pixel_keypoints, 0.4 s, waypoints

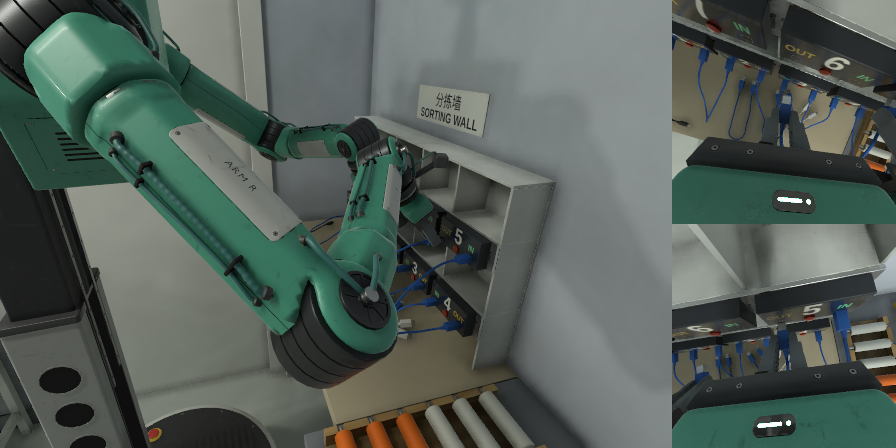R 198 28 751, 56 67 49, 29 40 -87, 15. L 114 -14 864, 33 78 54, 44 38 -81, 15. Base. Camera 605, 1 -91 -42

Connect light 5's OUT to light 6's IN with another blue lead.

R574457505597515497602521514 L532427500548492507544488493 B500500500
